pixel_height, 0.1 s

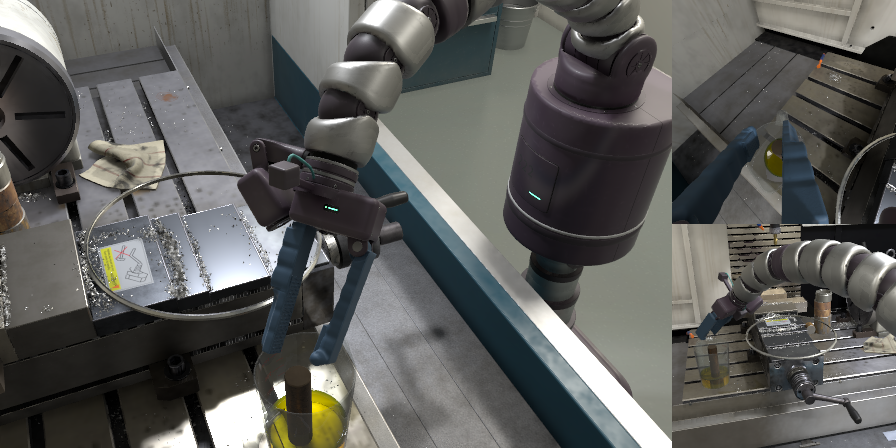R -59 589 498, -28 71 -65, -92 0 40, 43. Camera 784, 1 64 77, 100 -1 0

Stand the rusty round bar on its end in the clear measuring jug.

R286306233500500500526
